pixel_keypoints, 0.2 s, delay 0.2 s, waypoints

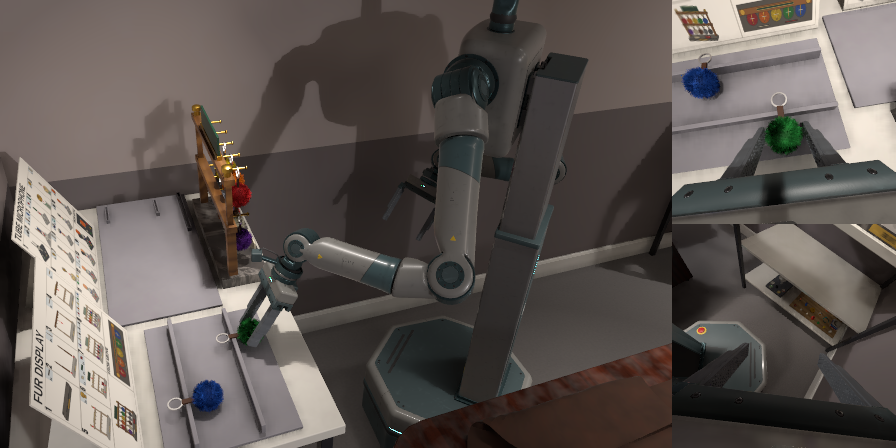R 222 9 2001, -50 86 11, -76 -49 43, 128. L -208 256 1437, -51 80 31, -35 -52 78, 68. Base. Camera 1828, 5 -84 -54

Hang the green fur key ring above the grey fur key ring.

R583456500583519500547487500 L437605503409643503418679503 B499500500
